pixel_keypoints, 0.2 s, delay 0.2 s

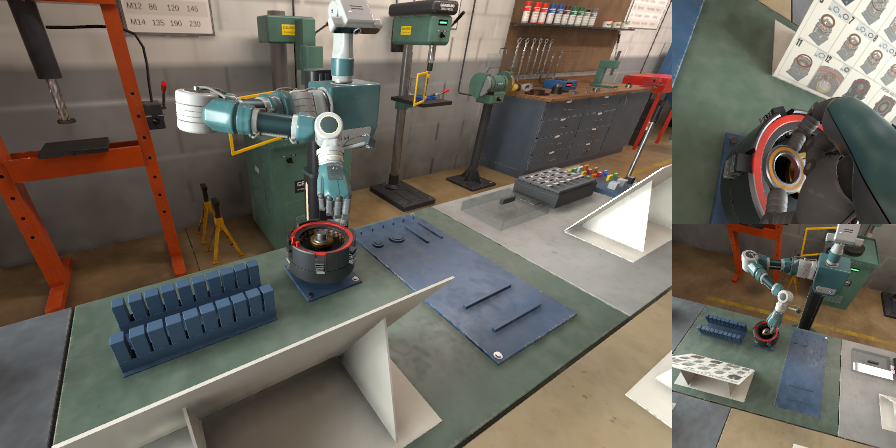R 10 -8 812, -1 87 49, 17 49 -86, 23, tips 17 21 106, 17 72 108, 6 45 63, -10 42 56, -22 42 51. Base. Camera 524, 2 -87 -49

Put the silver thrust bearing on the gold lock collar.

R483434454484502450485510464t500508498i501491497m500499501r500500501l500500500 B500500500
